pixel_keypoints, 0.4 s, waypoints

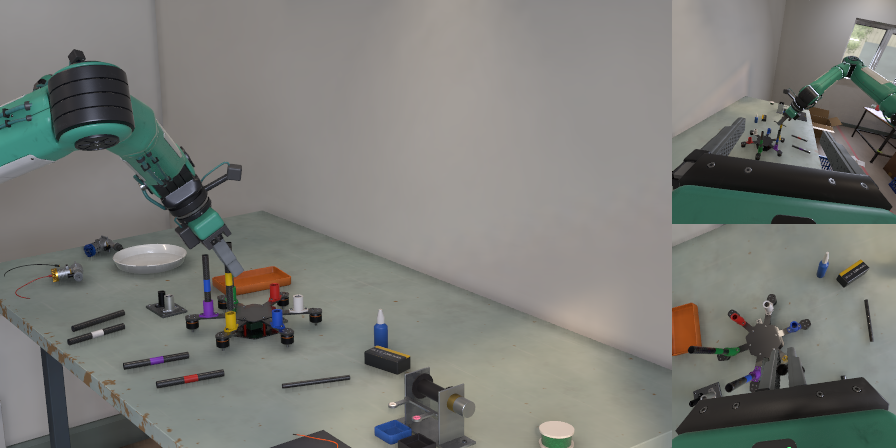R -174 72 1903, 48 77 43, 39 25 -89, 11. L -436 -208 2147, 66 26 -70, -75 19 -64, 110. Camera 731, -3 -96 -28

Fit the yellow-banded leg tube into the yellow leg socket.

R360489502396567499399572504 L242320500243343500302331500
